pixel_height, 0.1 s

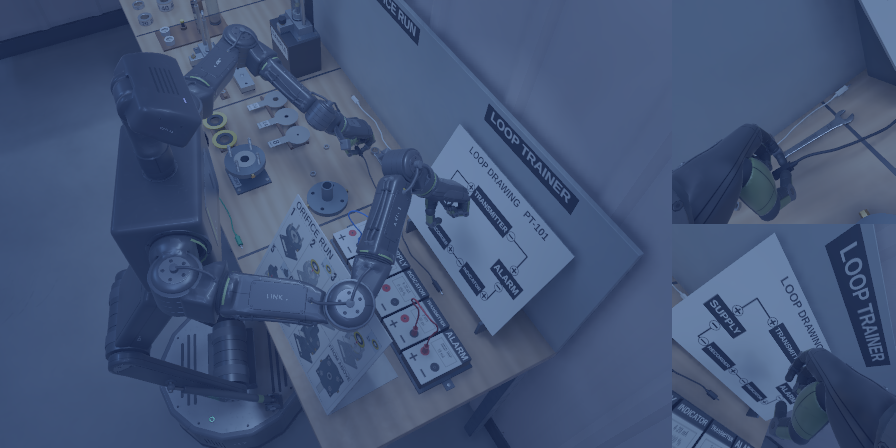R 245 1012 702, 17 93 -33, 88 1 47, 17, tips 17 24 106, 17 69 107, 6 44 74, -10 40 66, -21 39 59. L 64 1205 1082, 5 100 4, -89 6 -46, 2, tips 18 -33 107, 19 -55 109, 6 -45 63, -10 -43 56, -22 -42 51. Base. Camera 1294, 0 82 57, 100 1 0

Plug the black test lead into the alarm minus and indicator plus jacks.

R447220283500500500500t500500500i500500500m500500500r500500499l500500500 L359151090500500500498t501485491i505521484m500500501r500500500l500500500 B478550501
